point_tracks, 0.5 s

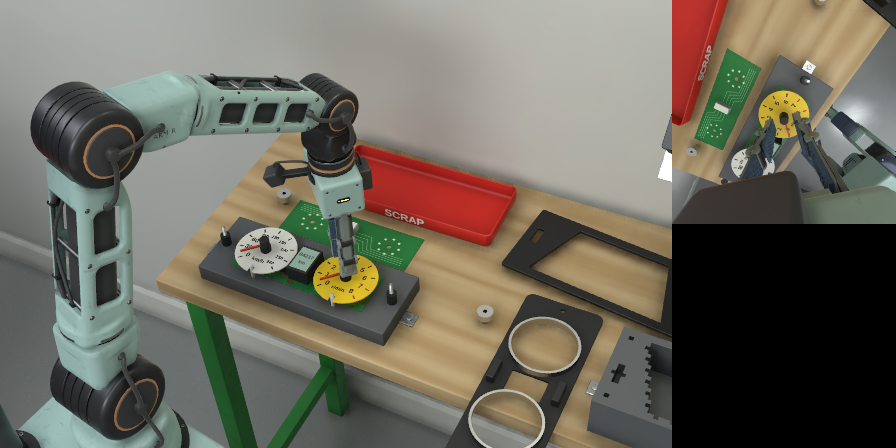R 11 44 1506, 9 71 70, 27 66 -70, 32. Base. Camera 1163, -9 -70 -70
0: (335.0, 194.1, 1.422)
1: (337.6, 241.1, 1.525)
2: (347.4, 264.9, 1.488)
base: (0.000, 0.000, 0.000)

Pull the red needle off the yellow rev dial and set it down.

0: (336.2, 202.9, 1.435)
1: (338.6, 249.0, 1.537)
2: (348.4, 272.8, 1.500)
